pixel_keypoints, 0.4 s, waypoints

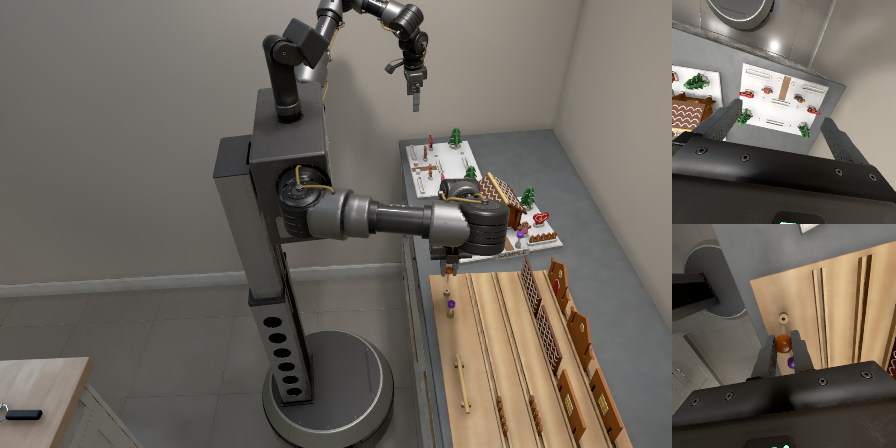R 324 136 1402, 10 74 67, 99 -5 -10, 20. L 270 -436 1711, 10 73 67, -6 -67 74, 110. Base. Camera 1189, -10 -73 -67

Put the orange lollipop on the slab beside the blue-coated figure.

R613524500608569499614568501 L576265500 B500500508
